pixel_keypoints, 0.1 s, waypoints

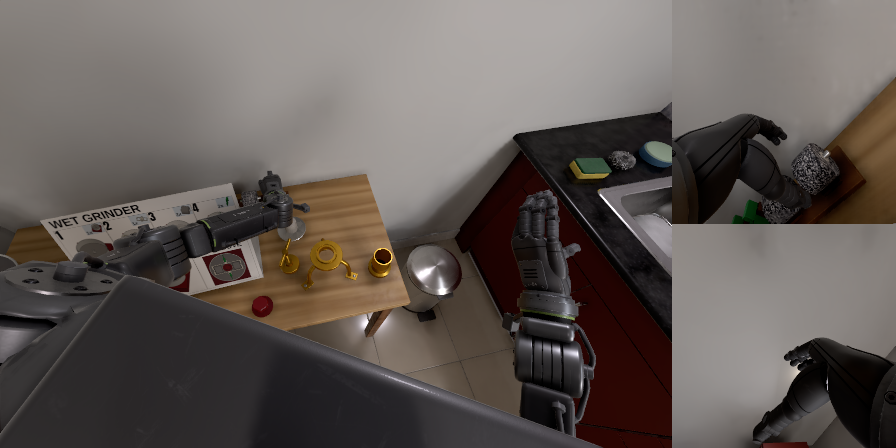R 338 1 420, 72 -62 31, -65 -76 -1, 81, tips 13 -10 103, 18 89 104, 3 90 105, -11 90 102, -24 88 86. L -198 -105 865, -28 14 95, 18 98 -9, 71, tips 12 2 104, 20 -81 106, 6 -81 105, -9 -34 55, -18 -33 50. Base. Head 19 59. Camera 778, 0 -51 -86

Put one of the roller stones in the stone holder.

R674577500735536500694462500t500500500i500500500r500500500 L440434500440468501435432500t500500500i500500500m500500500r500500499l500500500 B500500500 E500499
